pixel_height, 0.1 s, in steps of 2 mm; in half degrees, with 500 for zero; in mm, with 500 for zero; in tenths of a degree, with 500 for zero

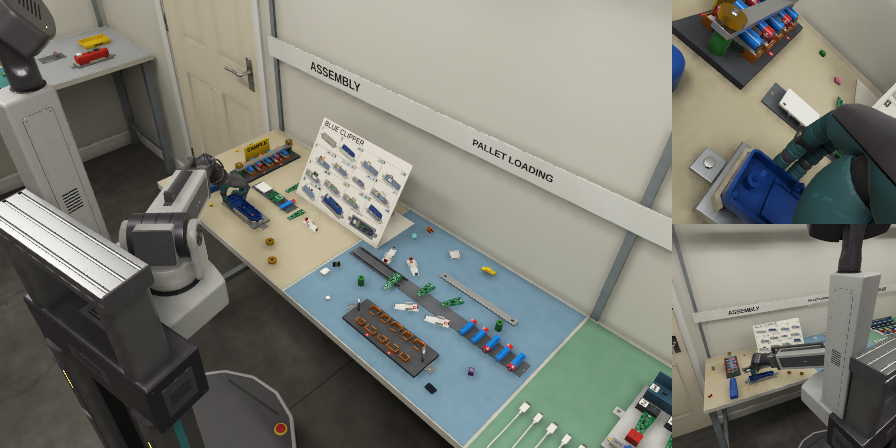R -372 1214 1579, -1 100 0, 73 1 69, 44, tips 15 17 122, 24 76 123, 6 77 123, -8 29 64, -17 31 56. Base. Camera 2065, -1 65 76, 100 1 0

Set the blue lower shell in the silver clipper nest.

R235198425500500500485t502522495i499488498m500489497r500500499l500500501 B500500500
